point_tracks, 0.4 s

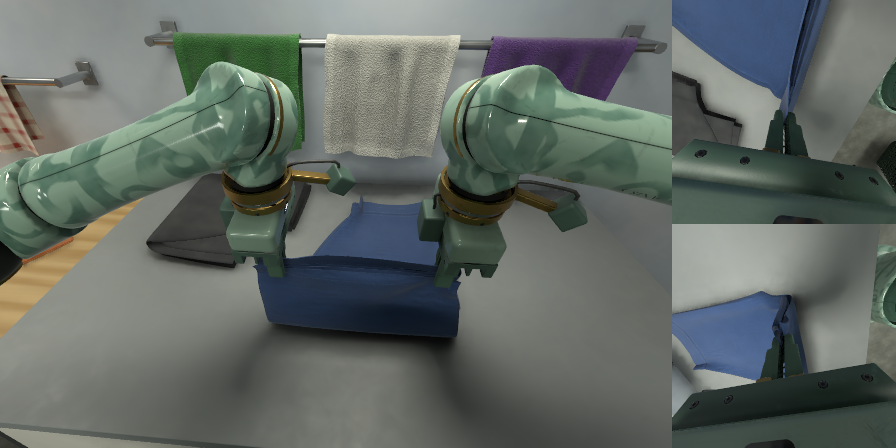R 137 65 406, 2 70 71, -9 71 -70, 4. L -78 54 422, 0 70 72, -8 72 -69, 4. Base. Head 5 38. Camera 1257, 0 -79 -62
0: (468.5, 203.8, 0.320)
1: (440.5, 265.7, 0.414)
2: (443.3, 281.2, 0.398)
10: (261.0, 195.4, 0.336)
11: (274.5, 271.1, 0.414)
12: (278.3, 256.5, 0.431)
base: (0.000, 0.000, 0.000)
head: (0.088, 0.662)

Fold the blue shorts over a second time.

0: (461.1, 155.3, 0.353)
1: (436.8, 223.6, 0.446)
2: (438.8, 234.1, 0.432)
10: (271.8, 148.8, 0.369)
11: (282.7, 225.8, 0.448)
12: (285.5, 215.4, 0.463)
head: (0.089, 0.663)
